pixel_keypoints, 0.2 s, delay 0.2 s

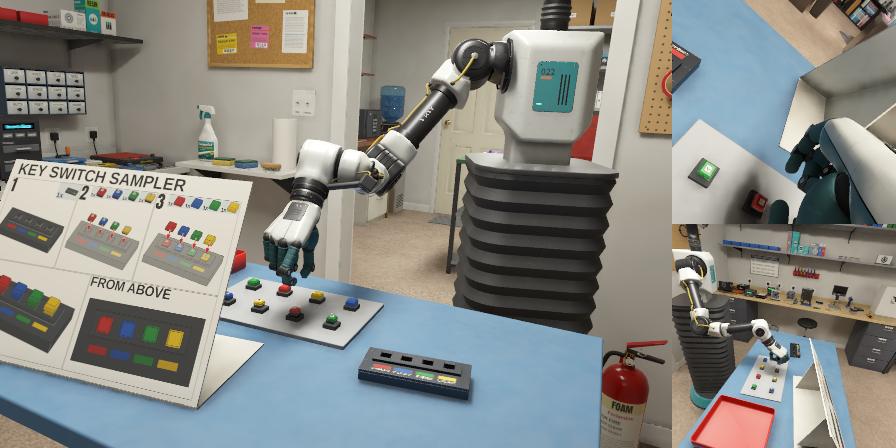R -65 101 891, -4 97 24, -39 20 -90, 15, tips 17 26 106, 17 68 107, 6 44 74, -10 40 66, -21 39 60. Base. Camera 1234, 4 -97 -23

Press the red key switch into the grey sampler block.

R461515509465610510454622506t500500500i500500500m500500500r500500500l500500500
